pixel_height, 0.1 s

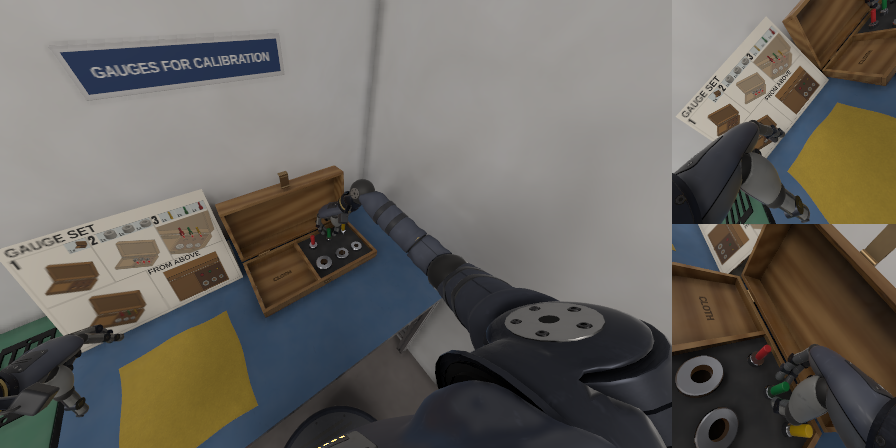R -25 584 552, 0 100 0, -92 0 39, 24, tips 14 27 124, 24 66 125, 6 66 125, -10 41 59, -22 41 53. L -447 492 106, 0 100 0, 22 0 -98, 96, tips 15 12 123, 24 -106 124, 6 -107 126, -10 -40 66, -22 -39 60. Base. Camera 645, 0 70 71, 100 0 0

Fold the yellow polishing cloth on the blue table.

R328231061500500500503t500499500i500502500m500503500r500500503l501498505 L097369153t500499500i500500500m500500500r500500500l501500500 B500500500
